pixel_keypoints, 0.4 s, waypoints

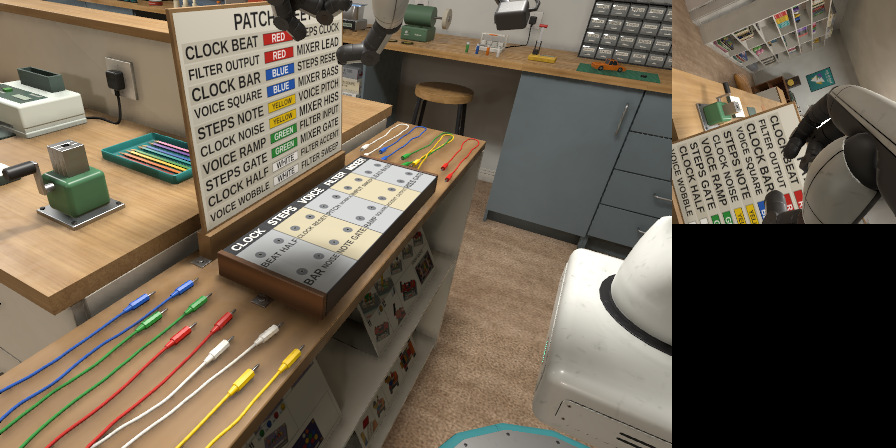R -26 -222 561, -42 36 83, -90 -30 -32, 27, tips 22 29 160, 24 93 157, 9 62 105, -14 57 94, -30 55 85. Base. Camera 421, 6 -86 -51

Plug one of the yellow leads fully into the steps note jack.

R509162470465275463442260461t502514495i500494500m500500501r500500500l501500500
